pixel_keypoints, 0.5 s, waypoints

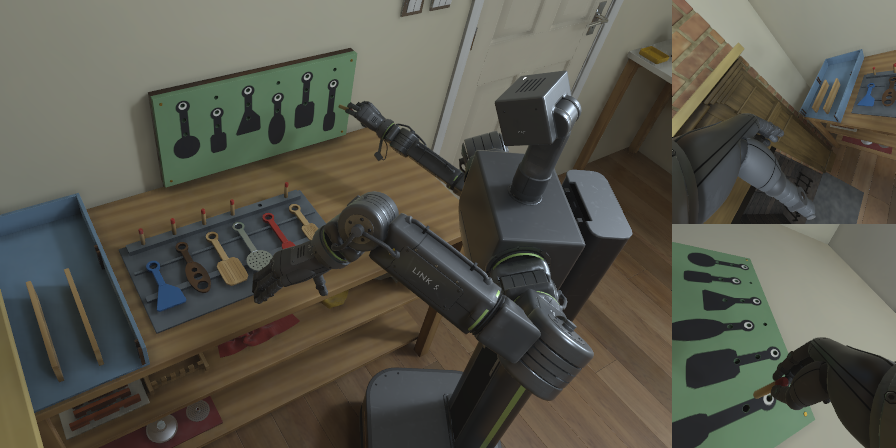R 47 -350 1805, -53 -42 74, -59 -45 -67, 4, tips 13 32 104, 20 48 105, 5 48 105, -9 34 48, -18 34 44. L -69 102 913, -10 69 72, 100 6 7, 81, tips 13 10 103, 18 -89 104, 3 -90 105, -11 -90 102, -24 -88 86. Base. Camera 1276, 10 -69 -71

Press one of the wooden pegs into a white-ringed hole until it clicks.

R532342524512313509510310512t501510496i499495499m500495498r500501499l500501499 L459519501 B500500500
